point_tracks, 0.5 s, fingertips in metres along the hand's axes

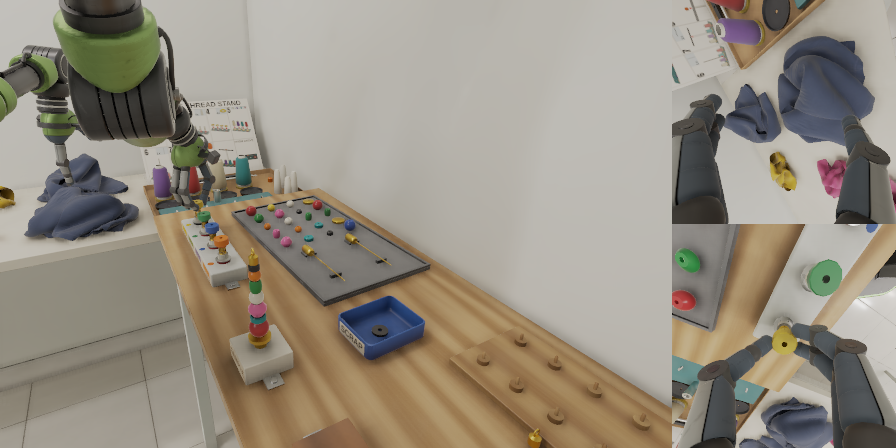R -320 -51 945, -1 92 39, -44 35 -83, 19, tips 0 -20 145, 12 16 146, -12 16 146. L -648 -171 1050, -5 53 84, -10 84 -54, 126, tips 0 75 145, 12 -74 147, -12 -74 147. Base. Camera 419, 1 -92 -40
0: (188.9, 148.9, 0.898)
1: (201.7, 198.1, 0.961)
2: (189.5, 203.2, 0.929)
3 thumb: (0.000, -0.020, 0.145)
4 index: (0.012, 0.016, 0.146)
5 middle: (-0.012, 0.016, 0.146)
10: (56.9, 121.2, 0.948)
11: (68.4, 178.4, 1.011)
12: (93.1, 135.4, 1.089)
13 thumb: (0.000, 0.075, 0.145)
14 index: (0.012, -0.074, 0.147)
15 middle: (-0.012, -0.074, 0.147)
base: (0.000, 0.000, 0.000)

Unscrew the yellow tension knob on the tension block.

0: (188.1, 146.6, 0.895)
1: (196.3, 196.6, 0.954)
2: (193.8, 200.3, 0.932)
3 thumb: (0.000, -0.008, 0.141)
4 index: (0.012, 0.008, 0.143)
5 middle: (-0.012, 0.008, 0.143)
10: (56.7, 121.2, 0.948)
11: (68.3, 178.4, 1.010)
12: (93.0, 135.4, 1.089)
